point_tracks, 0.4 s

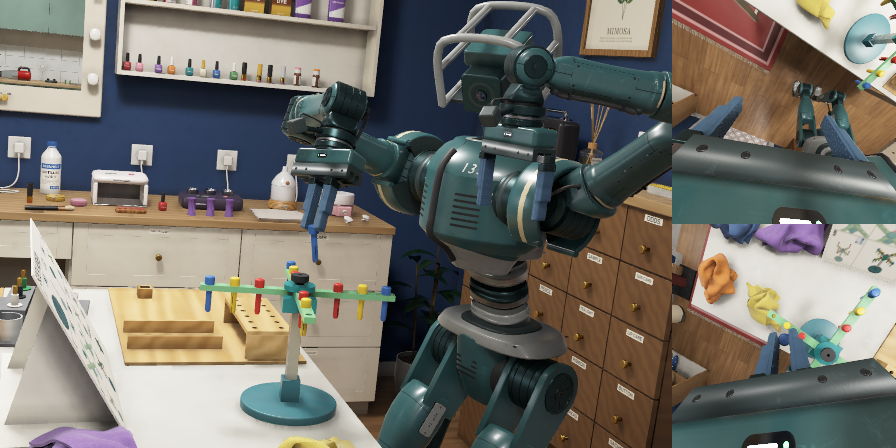R -35 -2 1442, -24 94 -22, -81 -7 58, 15. L 265 -29 1368, -10 98 17, -54 -20 82, 110. Base. Camera 603, 10 -98 -17
0: (331.2, 152.3, 1.468)
1: (321.7, 222.6, 1.432)
2: (304.3, 221.0, 1.452)
10: (519.9, 125.1, 1.348)
11: (480.8, 196.5, 1.422)
12: (540.3, 212.1, 1.315)
base: (0.000, 0.000, 0.000)

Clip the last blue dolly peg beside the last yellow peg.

0: (335.4, 184.4, 1.428)
1: (320.8, 255.2, 1.387)
2: (308.8, 253.2, 1.394)
10: (519.9, 125.1, 1.348)
11: (480.7, 196.5, 1.422)
12: (540.2, 212.1, 1.315)
